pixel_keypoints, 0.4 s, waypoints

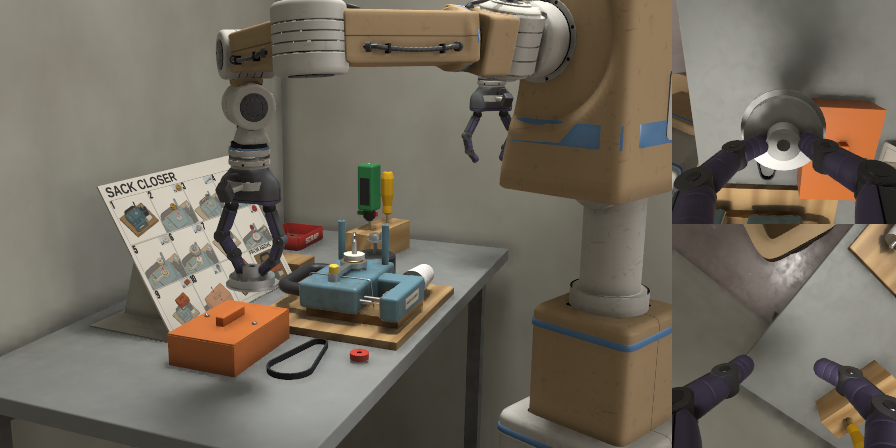R 331 -148 1793, 1 97 23, -98 6 -21, 47, tips 0 -32 146, 0 32 147. L -125 60 1232, 0 97 24, -95 -8 32, 21, tips 0 19 146, 0 -19 146. Base. Camera 512, 0 -97 -23

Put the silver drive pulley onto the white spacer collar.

R653313500666395501635397500t500500500i500500500 L463394608456501602472502608t500488496i500515494 B500500500
